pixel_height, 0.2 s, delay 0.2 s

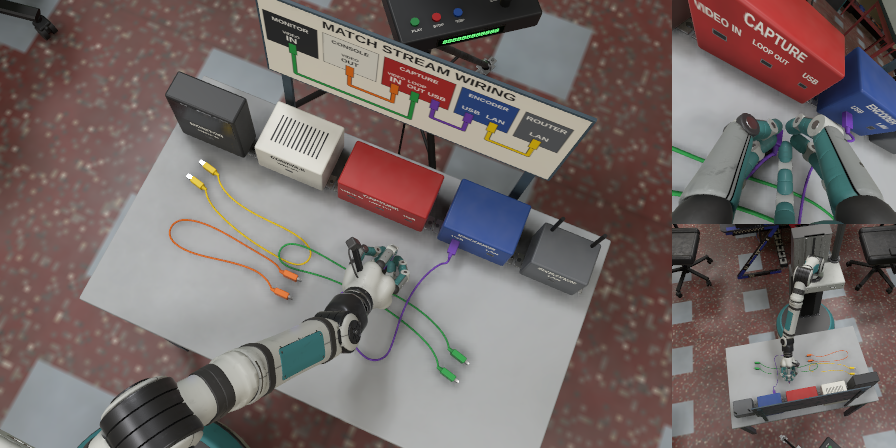R 100 1360 353, 41 62 67, 71 25 -66, 17, tips 0 -17 147, 16 -5 146, 9 14 146, -8 14 147, -15 -7 146. Base. Camera 1403, 0 95 30, 100 0 0

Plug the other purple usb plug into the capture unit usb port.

R385262030500500500497t500500500i500500500m499500500r499493498l502506498 B500500500
